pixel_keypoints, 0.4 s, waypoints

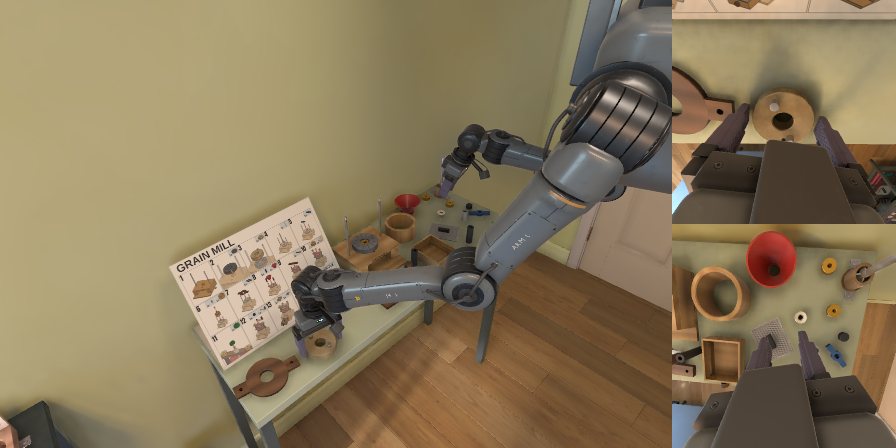R 368 -115 1391, -17 67 73, 59 -52 62, 40. L -41 306 1087, 9 80 59, 87 -35 34, 94. Base. Camera 908, -9 -80 -59

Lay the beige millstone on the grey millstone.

R622406500 L479630505499665501468688508
